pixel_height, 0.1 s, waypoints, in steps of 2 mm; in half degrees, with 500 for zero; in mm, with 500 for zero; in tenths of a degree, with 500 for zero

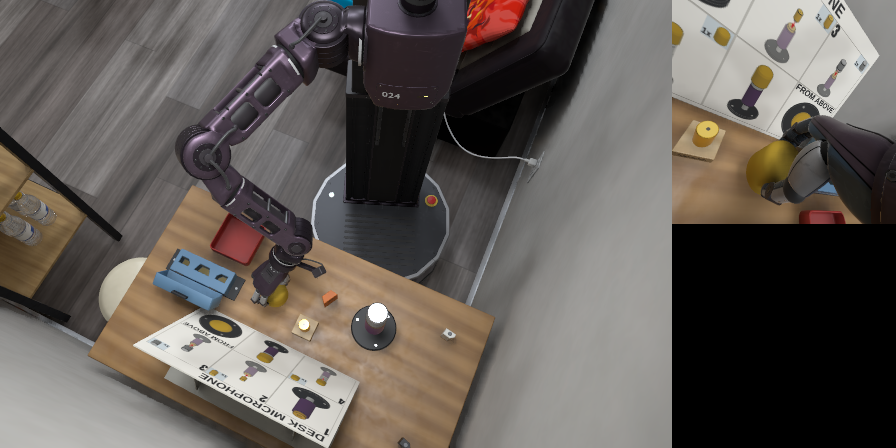R -162 1219 306, 0 100 1, -75 1 -66, 51, tips 13 8 104, 21 71 105, 5 72 105, -8 35 47, -18 35 43. Base. Camera 2092, -1 93 36, 100 2 0

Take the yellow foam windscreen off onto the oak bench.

R276294420499496500485t501520497i499490499m500488498r500500500l501499500 B500500500
